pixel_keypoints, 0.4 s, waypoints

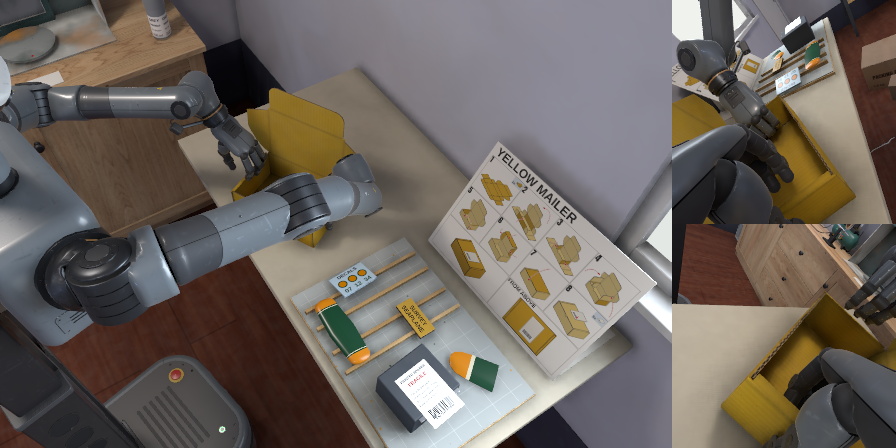R -42 -4 1416, 12 62 78, -90 -26 35, 3, tips 16 22 125, 23 42 114, 6 42 112, -12 39 103. L -232 -134 1417, 1 58 81, -87 -40 30, 36, tips 16 -20 123, 26 -73 125, 6 -73 125, -15 -73 121. Base. Camera 2019, 0 -59 -81

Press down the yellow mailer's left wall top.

R475453506485502506480499505t501530493i499489493m500491493r500499501 L391362498388407498409421497t500500500i500500500m500500500r500500500
